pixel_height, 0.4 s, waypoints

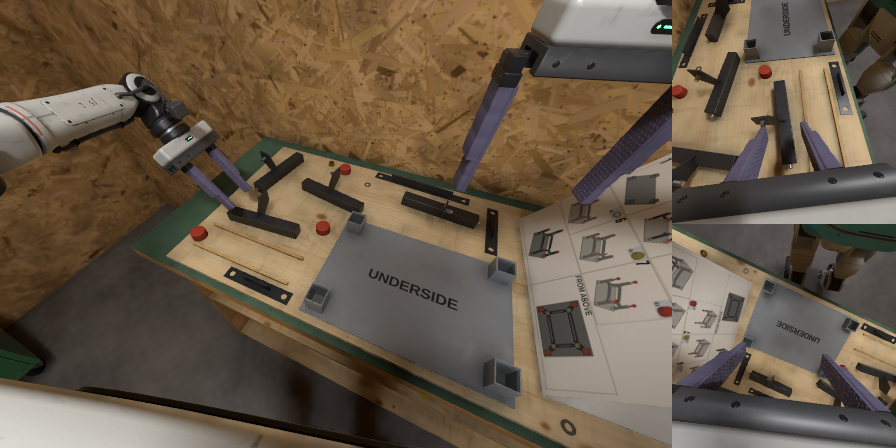R 222 187 226, 0 100 0, -99 0 15, 128. L -241 403 444, 54 82 -19, -34 0 -94, 56. Base. Head 9 49. Camera 507, 0 75 66, 100 0 0

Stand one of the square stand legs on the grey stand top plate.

R522183320 L244213039500500500500 B500500500
